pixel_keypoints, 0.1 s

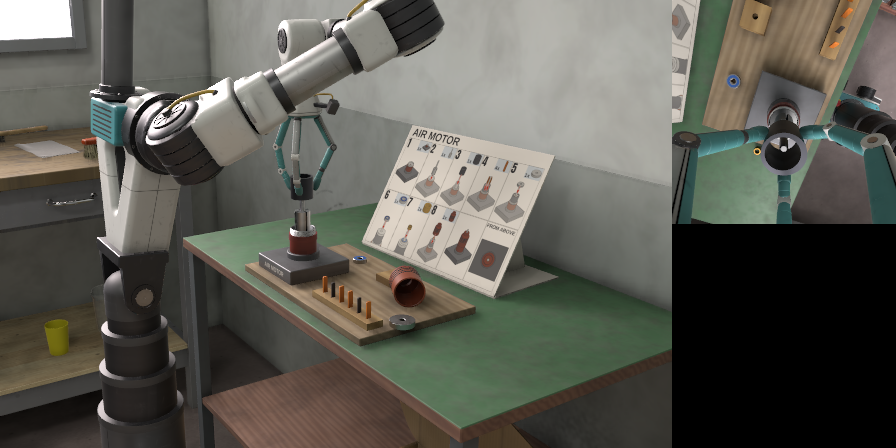R -69 -76 1636, 0 96 30, -93 11 -36, 39, tips 0 -26 198, 22 13 199, -23 13 199. Camera 1424, 0 -96 -30

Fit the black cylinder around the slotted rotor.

R464359500476444499456447502t500514496i481488493m519488493
